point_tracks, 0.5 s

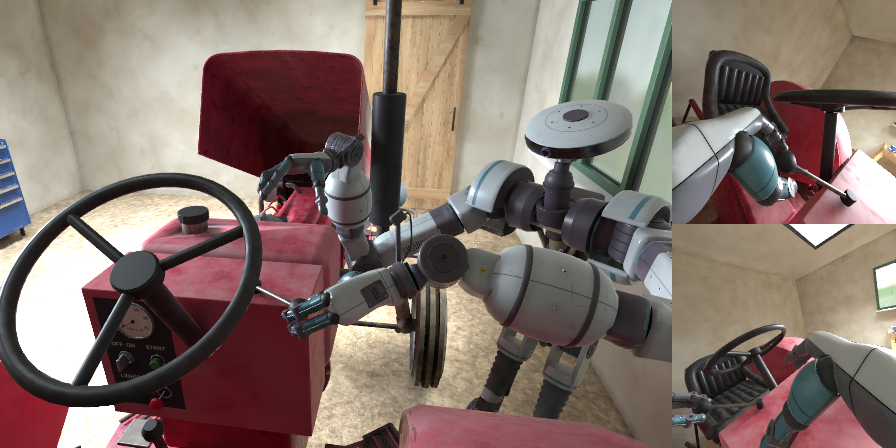R -96 -58 1000, -10 85 -51, -91 -29 -30, 119, tips 21 -14 152, 30 130 154, 6 130 155. L -54 151 755, -72 32 62, 54 -30 79, 43, tips 21 -27 153, 30 -95 154, 6 -87 153. Camera 488, 0 -92 -40
0: (301.7, 159.0, 1.061)
1: (321.5, 207.4, 1.021)
2: (266.3, 189.2, 0.979)
3: (0.021, -0.014, 0.152)
4: (0.030, 0.130, 0.154)
5: (0.006, 0.130, 0.155)
10: (355.1, 293.1, 0.682)
11: (314.7, 299.6, 0.780)
12: (293.6, 316.0, 0.731)
13: (0.021, -0.027, 0.153)
14: (0.030, -0.095, 0.154)
15: (0.006, -0.087, 0.153)

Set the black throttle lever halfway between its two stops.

0: (301.5, 159.1, 1.061)
1: (321.3, 207.5, 1.021)
2: (266.1, 189.4, 0.979)
10: (361.2, 288.9, 0.673)
11: (323.3, 294.8, 0.780)
12: (295.8, 316.4, 0.715)
13: (0.021, -0.017, 0.153)
14: (0.030, -0.100, 0.154)
15: (0.006, -0.100, 0.154)
